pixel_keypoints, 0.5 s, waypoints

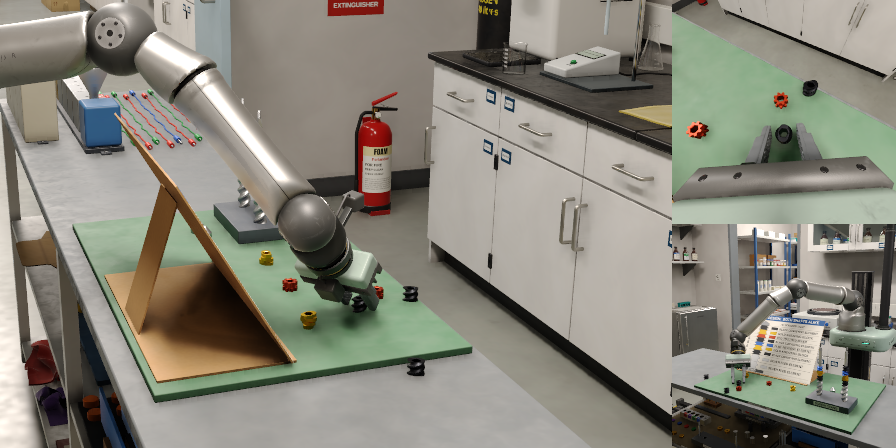R 34 112 1654, 33 51 80, 87 16 -46, 35. Base. Camera 661, 1 -95 -32

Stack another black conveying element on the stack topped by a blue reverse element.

R494544499516600494527604503 B500500500
